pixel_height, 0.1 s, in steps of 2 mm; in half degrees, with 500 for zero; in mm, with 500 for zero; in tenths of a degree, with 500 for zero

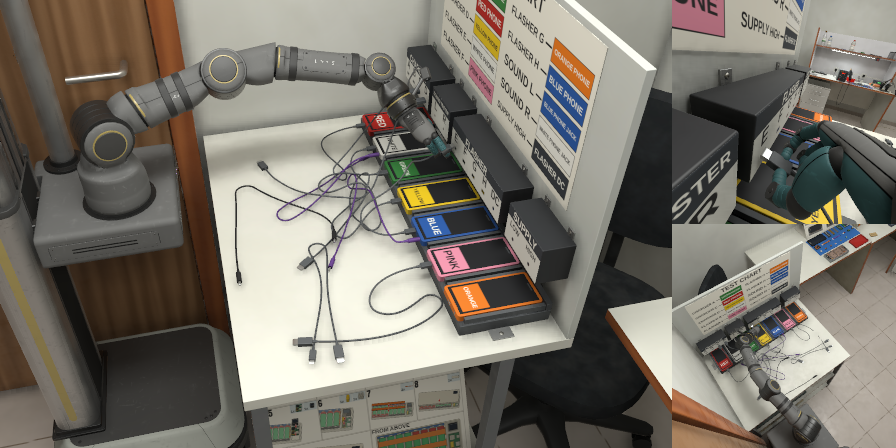R 211 847 1214, 57 82 3, 16 -8 -98, 2, tips 16 31 89, 18 54 91, 5 38 53. Base. Camera 1760, -1 65 76, 100 1 0

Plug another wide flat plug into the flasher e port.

R444152457500500500498t503513494i499486493m500500500 B500500500
